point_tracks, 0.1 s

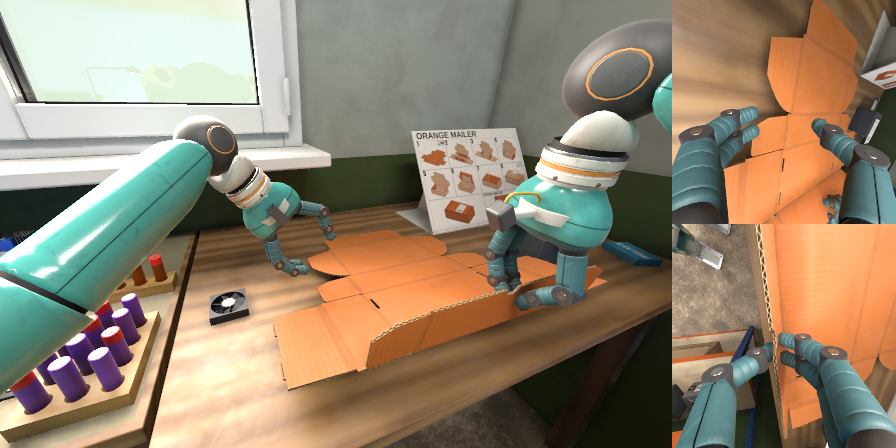R 223 85 323, -3 87 50, -32 -48 82, 0, tips 0 -14 143, 12 1 145, -12 1 145. L -41 47 463, 51 61 61, 68 -72 14, 58, tips 0 40 146, 12 -36 146, -12 -35 146. Base. Head 9 24. Camera 318, 0 -92 -40
0: (556.5, 204.0, 0.264)
1: (520.4, 296.3, 0.315)
2: (506.3, 285.2, 0.332)
3: (0.000, -0.014, 0.143)
4: (0.012, 0.001, 0.145)
5: (-0.012, 0.001, 0.145)
10: (267.6, 205.6, 0.389)
11: (327.3, 233.2, 0.468)
12: (296.9, 265.2, 0.457)
13: (0.000, 0.040, 0.146)
14: (0.012, -0.036, 0.146)
15: (-0.012, -0.035, 0.146)
base: (0.000, 0.000, 0.000)
head: (0.163, 0.413)

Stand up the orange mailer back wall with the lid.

0: (555.4, 167.7, 0.262)
1: (523.0, 269.0, 0.308)
2: (508.2, 259.7, 0.325)
3: (0.000, 0.003, 0.136)
4: (0.012, -0.013, 0.137)
5: (-0.012, -0.012, 0.138)
10: (265.0, 213.3, 0.425)
11: (324.0, 230.8, 0.503)
12: (299.6, 262.0, 0.498)
13: (0.000, 0.039, 0.145)
14: (0.012, -0.038, 0.146)
15: (-0.012, -0.037, 0.146)
